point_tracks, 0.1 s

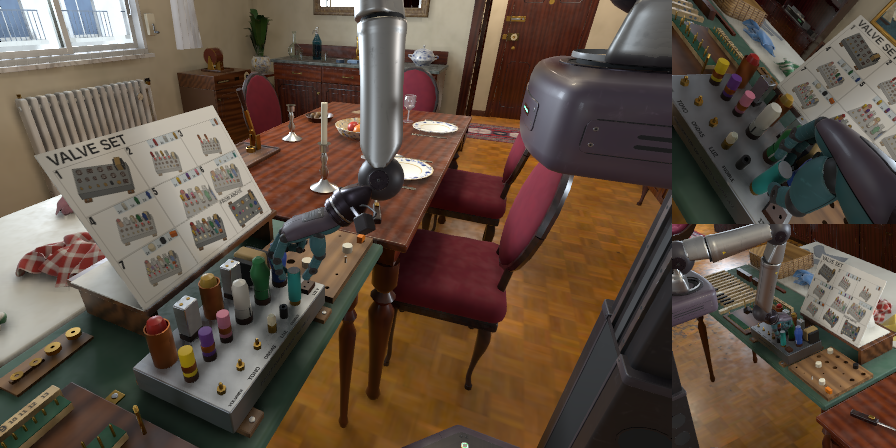R -76 90 701, -19 86 47, -98 -16 -11, 28, tips 15 26 124, 24 69 126, 7 68 125, -10 41 65, -22 40 58. Base. Camera 558, 2 -87 -49
0: (304.1, 215.2, 0.644)
1: (306.9, 273.1, 0.703)
2: (281.4, 269.5, 0.698)
3: (0.015, 0.026, 0.124)
4: (0.024, 0.069, 0.126)
5: (0.007, 0.068, 0.125)
6: (-0.010, 0.041, 0.065)
7: (-0.022, 0.040, 0.058)
base: (0.000, 0.000, 0.000)

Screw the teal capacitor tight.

0: (303.4, 211.8, 0.655)
1: (306.1, 269.0, 0.715)
2: (282.0, 271.5, 0.692)
4: (0.023, 0.069, 0.126)
6: (-0.010, 0.040, 0.066)
